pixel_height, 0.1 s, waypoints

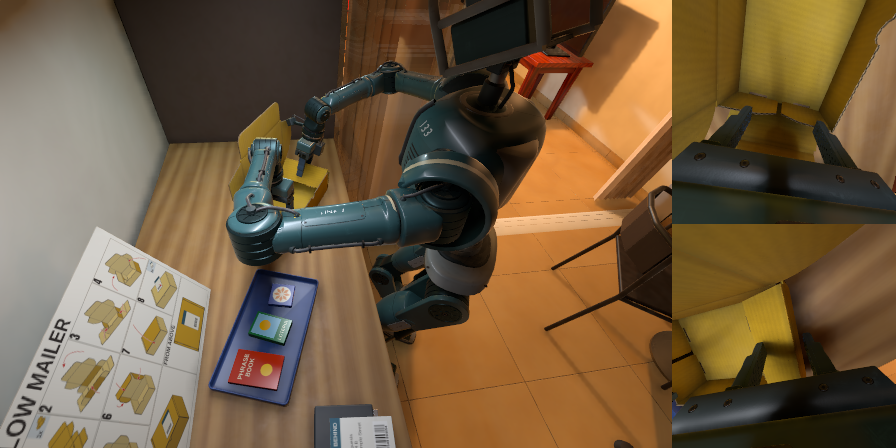R -68 673 854, -20 98 -8, 34 15 93, 52. L -137 661 633, 0 100 0, 95 0 -32, 86. Base. Camera 743, 4 74 67, 100 -6 0

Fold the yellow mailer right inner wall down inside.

R302174040527501503477 L273208097500499500464 B500500500
